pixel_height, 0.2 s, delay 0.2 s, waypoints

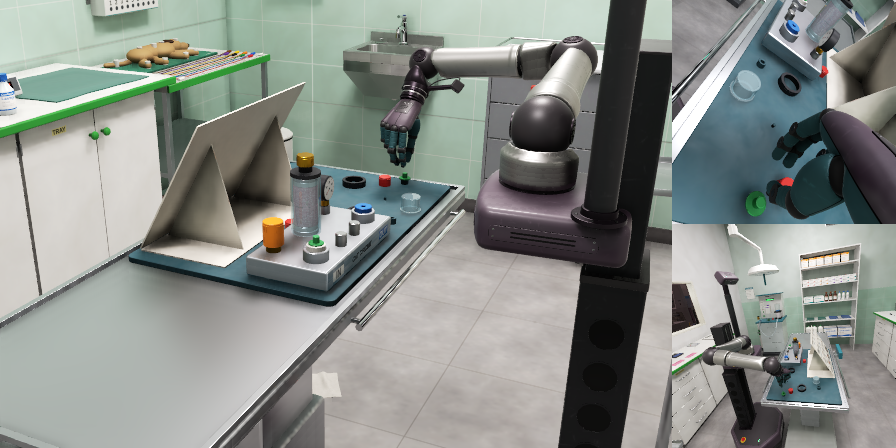R 163 552 1786, -1 100 -1, -55 -1 -84, 21, tips 15 29 124, 24 65 125, 6 65 125, -10 40 66, -21 39 59. Base. Camera 635, 0 37 93, 100 0 0

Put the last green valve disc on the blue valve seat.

R405157076502493499499t500499500i500500500m500500500r500500499l500500499 B500500500
